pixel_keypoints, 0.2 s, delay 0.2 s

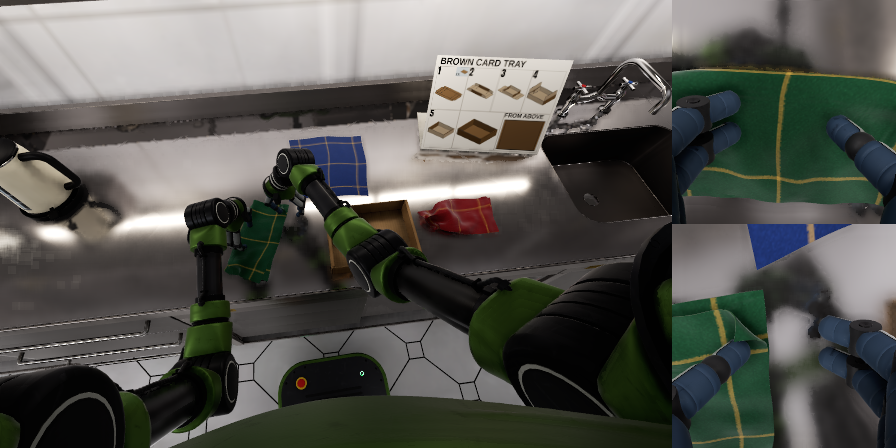R -149 -44 961, 10 49 87, 99 2 -12, 46, tips 0 -32 145, 12 31 146, -12 31 147. L -275 31 917, 0 49 87, 22 -85 48, 58, tips 0 38 146, 12 -37 147, -12 -37 147. Base. Camera 847, 0 -48 -88

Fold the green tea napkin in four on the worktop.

R443444500443478499461478501t500499500i500500500m500500500 L398485507414497508404534505t500500500i500500500m500500500 B500500500
